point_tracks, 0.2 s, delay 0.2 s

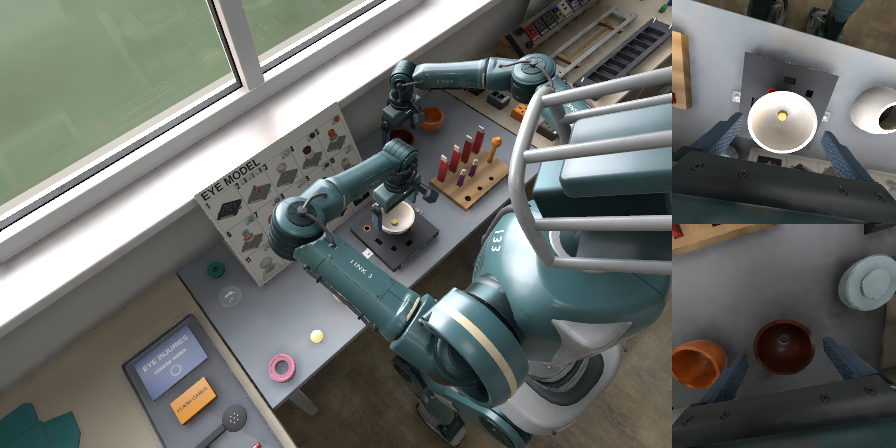R 192 -267 1204, 9 52 85, -76 58 -28, 104. L 149 -31 1012, 8 52 85, -76 59 -29, 108. Base. Camera 970, -9 -52 -85
0: (401.2, 102.4, 1.103)
1: (413.8, 123.0, 1.222)
2: (384.1, 144.6, 1.187)
10: (396.4, 181.7, 0.910)
11: (375.6, 225.8, 0.994)
12: (412.1, 196.1, 1.031)
base: (0.000, 0.000, 0.000)

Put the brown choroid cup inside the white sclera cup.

0: (401.2, 105.7, 1.112)
1: (410.2, 128.3, 1.227)
2: (387.9, 144.6, 1.200)
10: (375.2, 199.3, 0.860)
11: (360.4, 240.9, 0.947)
12: (389.3, 215.0, 0.978)
